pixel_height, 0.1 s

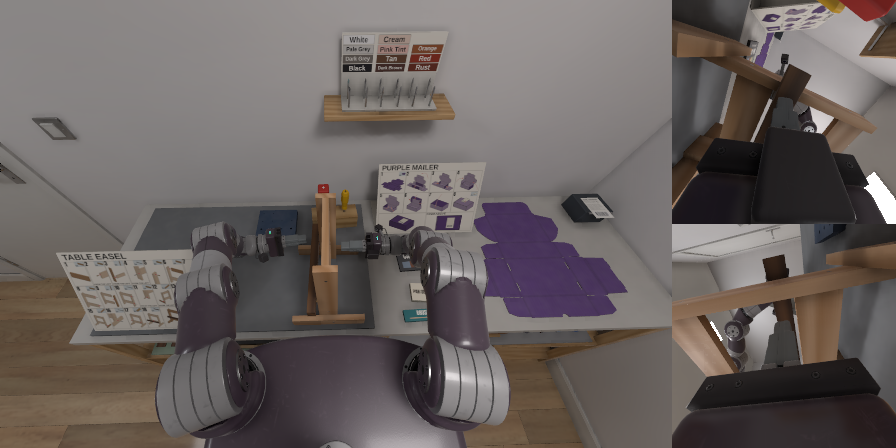R 29 761 474, -100 0 -2, 0 100 0, 0. L -117 764 505, 99 4 17, -1 -97 26, 0. Base. Head -1 53. Camera 925, 0 80 60, 100 0 0

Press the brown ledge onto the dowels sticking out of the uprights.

R344258165500499500500 L300250161500500500501 B500500500
